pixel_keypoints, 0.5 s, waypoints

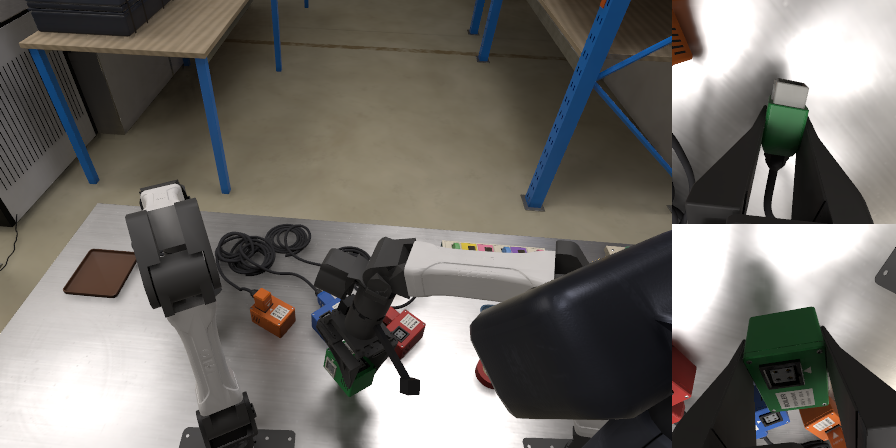R 45 263 783, -24 74 63, -78 23 -58, 55. L -265 179 900, 7 83 55, -85 34 -40, 26. Camera 817, 2 -73 -68

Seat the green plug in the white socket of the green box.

R525605520505694456473685469 L378567396379625440395607439
